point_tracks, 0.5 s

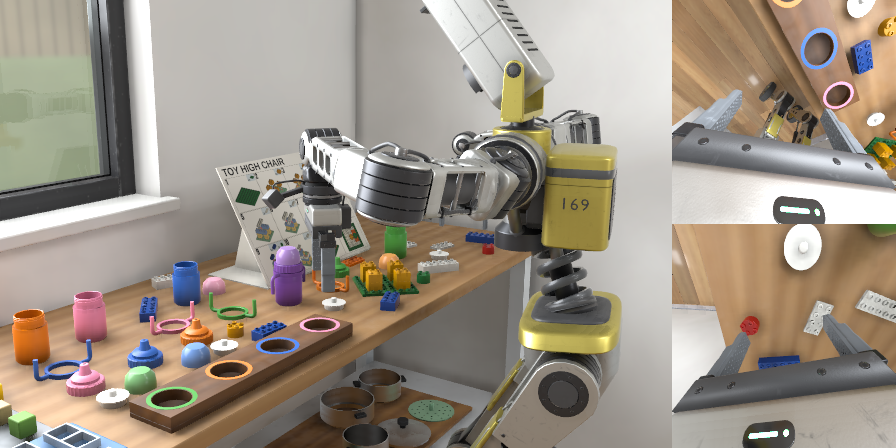R 335 -3 2023, 0 97 22, -95 -7 32, 103. L -21 81 1270, 1 97 23, -15 -23 96, 110. Base. Camera 545, 0 -97 -23
0: (463.8, 176.8, 1.997)
1: (485.8, 223.4, 2.004)
2: (439.3, 220.2, 2.043)
10: (321.4, 201.1, 1.242)
11: (317.1, 261.4, 1.332)
12: (327.6, 284.1, 1.207)
base: (0.000, 0.000, 0.000)

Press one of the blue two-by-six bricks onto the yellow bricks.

0: (482.8, 175.3, 2.084)
1: (504.0, 220.7, 2.083)
2: (458.5, 216.2, 2.139)
10: (321.4, 201.2, 1.242)
11: (317.1, 261.5, 1.332)
12: (327.6, 284.2, 1.207)
